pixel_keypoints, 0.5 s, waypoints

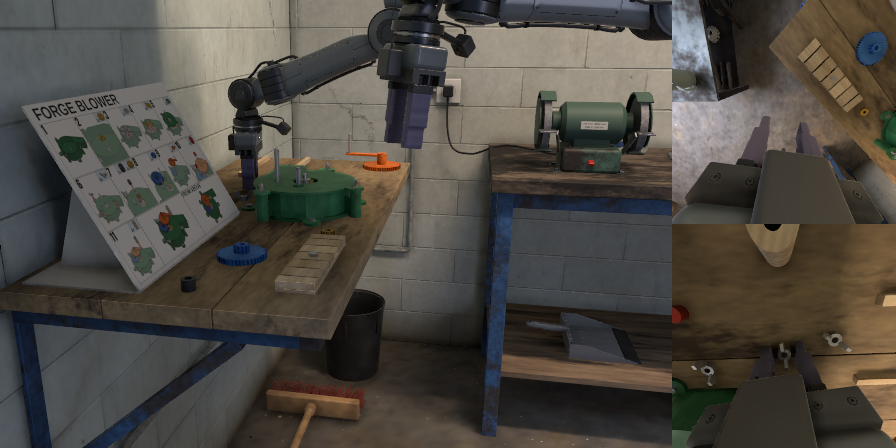R -204 -100 1559, 0 96 29, 6 -29 96, 32. L 93 -120 902, -11 96 24, -38 -26 88, 39. Base. Camera 1217, 0 -96 -29

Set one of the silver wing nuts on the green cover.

R412360500413436510415434490 L578236500 B500500500
